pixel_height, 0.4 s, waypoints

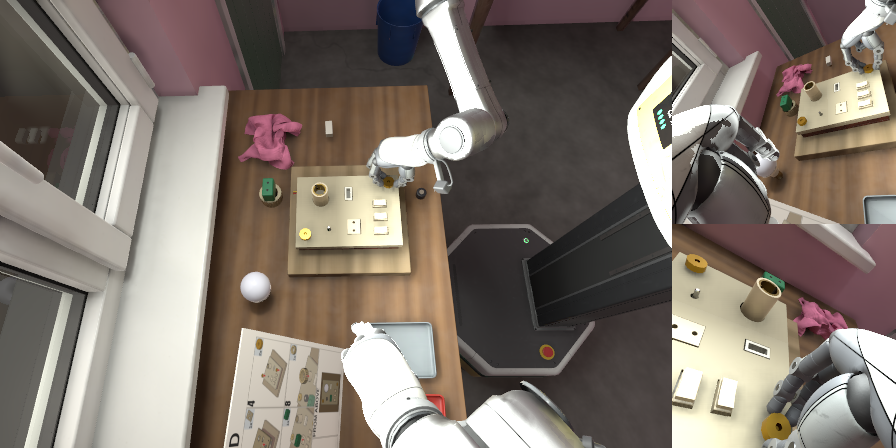R 97 786 417, 0 100 0, -94 0 35, 19, tips 16 32 134, 26 67 135, 6 68 135, -11 46 60. L 45 583 21, 0 100 0, 50 0 -86, 74, tips 9 10 133, 16 -112 134, 6 -47 80, -11 -43 71. Base. Camera 871, -3 93 37, 100 3 0

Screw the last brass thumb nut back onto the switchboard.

R388179087500446500507t499496500i500505500m500506500r500500500 L379366288t500500500i500500500m500501500r500500500 B500500500
